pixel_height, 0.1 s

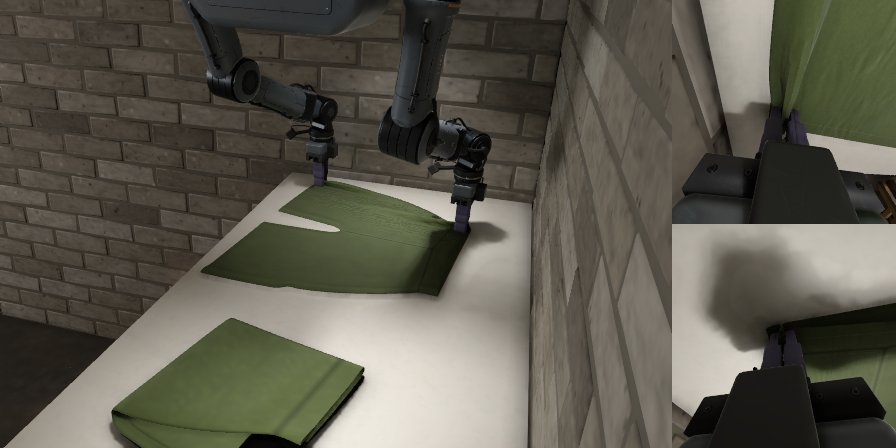R 326 642 1362, 0 100 1, -40 1 -92, 7. L -27 643 1642, 0 100 0, -40 0 -92, 10. Base. Camera 658, 1 43 90, 100 -3 0

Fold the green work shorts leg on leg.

R460227013499500500499 L319180014500500500495 B500500500
